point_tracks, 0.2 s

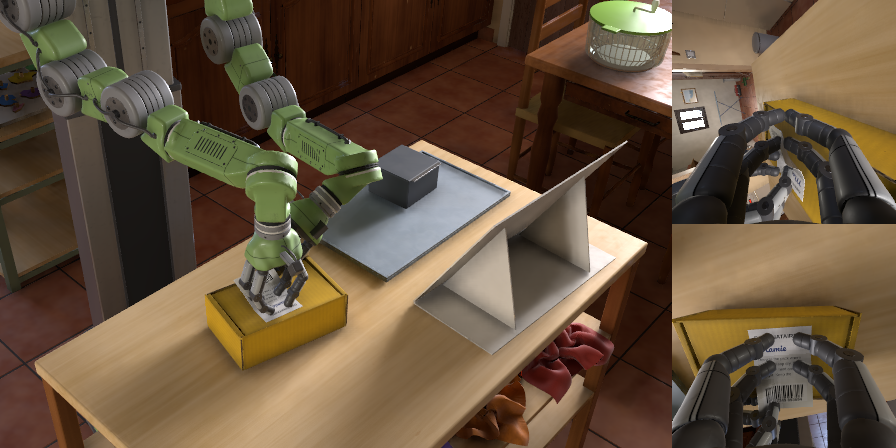R -109 131 1475, -3 81 59, -84 30 -45, 20, tips 18 -18 146, 18 18 146, -18 18 146, -18 -18 147. L -138 73 1543, -72 70 -6, 44 51 74, 0, tips 18 7 146, 18 -6 146, -18 -7 146, -18 6 146. Base. Camera 1068, 3 -81 -59
0: (272.1, 243.1, 1.404)
1: (283.0, 293.6, 1.484)
2: (263.3, 301.3, 1.466)
3: (0.018, -0.018, 0.146)
4: (0.018, 0.018, 0.146)
5: (-0.018, 0.018, 0.146)
6: (-0.018, -0.018, 0.147)
10: (306.7, 217.6, 1.550)
11: (262.6, 265.5, 1.550)
12: (257.2, 260.3, 1.535)
13: (0.018, 0.007, 0.146)
14: (0.018, -0.006, 0.146)
15: (-0.018, -0.007, 0.146)
16: (-0.018, 0.006, 0.146)
base: (0.000, 0.000, 0.000)

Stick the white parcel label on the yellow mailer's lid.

0: (272.4, 247.6, 1.410)
1: (283.4, 297.7, 1.490)
2: (263.7, 305.4, 1.471)
4: (0.018, 0.017, 0.146)
5: (-0.018, 0.018, 0.147)
10: (306.9, 217.7, 1.549)
11: (262.8, 265.6, 1.550)
12: (257.3, 260.4, 1.535)
13: (0.018, 0.005, 0.145)
14: (0.018, -0.002, 0.145)
15: (-0.018, -0.003, 0.144)
16: (-0.018, 0.003, 0.144)
